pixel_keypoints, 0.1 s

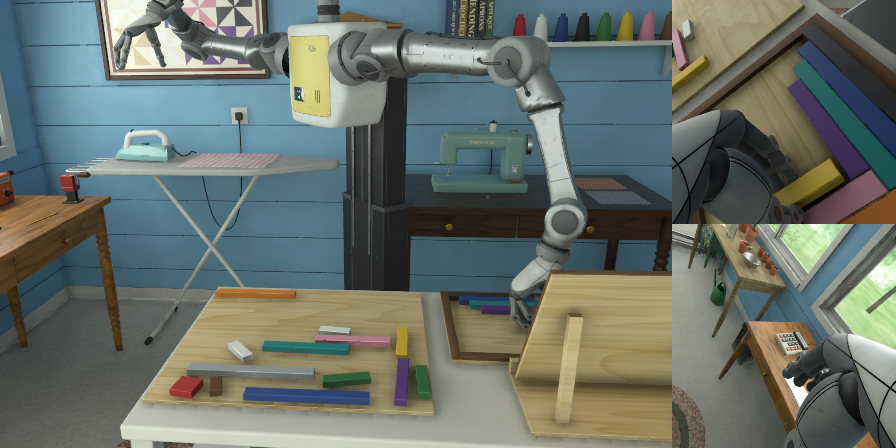R -570 -473 1651, 1 95 32, -84 18 -51, 104, tips 9 -10 133, 25 112 135, 7 113 135, -11 113 131. L 436 204 1194, 39 89 25, 92 -35 -19, 20, tips 16 -33 135, 26 -68 136, 6 -69 135, -11 -45 65. Base. Camera 604, -2 -95 -31

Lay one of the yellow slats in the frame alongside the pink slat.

R302196500328259500286261500 L685567501713635500691645501t500500499i500499500m500499500r500500500 B500500500
